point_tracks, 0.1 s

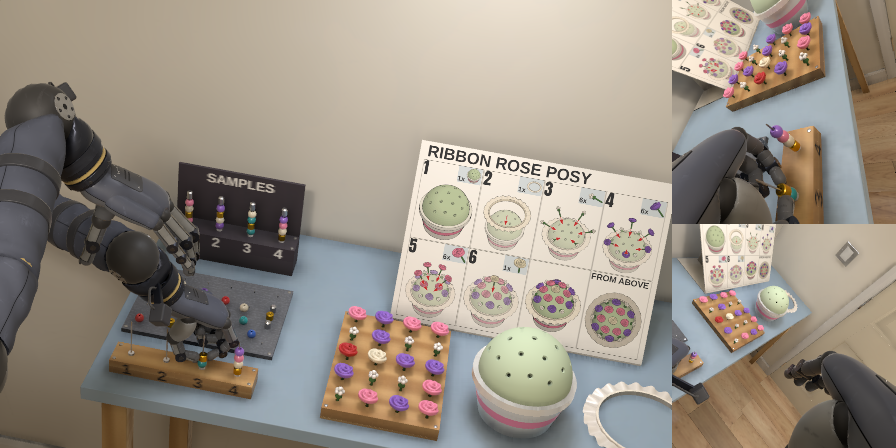R -237 38 1337, -11 82 56, 98 -1 21, 96, tips 15 -12 123, 21 106 124, 4 106 125, -13 107 122, -28 104 102. L -201 206 1684, -11 82 55, -94 9 -33, 3, tips 18 -33 106, 18 -59 108, 6 -43 68, -10 -41 61, -21 -40 55. Camera 1162, 11 -82 -56
0: (137.5, 169.1, 1.270)
1: (86.4, 255.2, 1.325)
2: (185.1, 254.0, 1.349)
3: (0.015, -0.012, 0.123)
4: (0.021, 0.106, 0.124)
5: (0.004, 0.106, 0.125)
6: (-0.013, 0.107, 0.122)
7: (-0.028, 0.104, 0.102)
10: (205.5, 296.8, 1.618)
11: (194.2, 360.7, 1.681)
12: (209.1, 358.7, 1.688)
13: (0.018, -0.033, 0.106)
14: (0.018, -0.059, 0.108)
15: (0.006, -0.043, 0.068)
16: (-0.010, -0.041, 0.061)
17: (-0.021, -0.040, 0.055)

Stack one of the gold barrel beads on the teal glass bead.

0: (137.4, 169.0, 1.271)
1: (86.4, 255.1, 1.325)
2: (185.0, 253.9, 1.349)
10: (205.4, 296.7, 1.618)
11: (193.2, 360.7, 1.680)
12: (209.9, 358.4, 1.688)
13: (0.018, -0.032, 0.106)
14: (0.018, -0.061, 0.108)
15: (0.006, -0.043, 0.069)
17: (-0.020, -0.039, 0.056)
